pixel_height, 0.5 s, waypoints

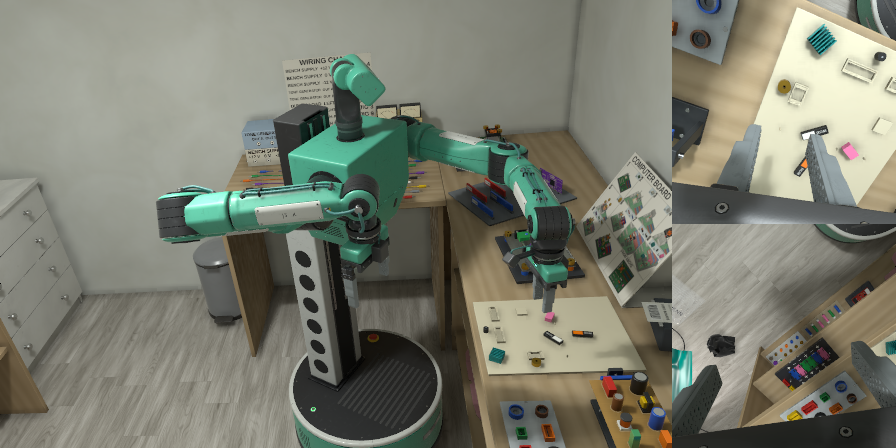R -10 727 960, 0 100 0, 56 0 83, 110. L 380 875 1039, 0 100 0, -13 0 99, 39. Base. Camera 1085, -6 51 86, 99 11 0

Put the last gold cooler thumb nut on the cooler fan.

R368284358 L536358028500524499500 B500500500
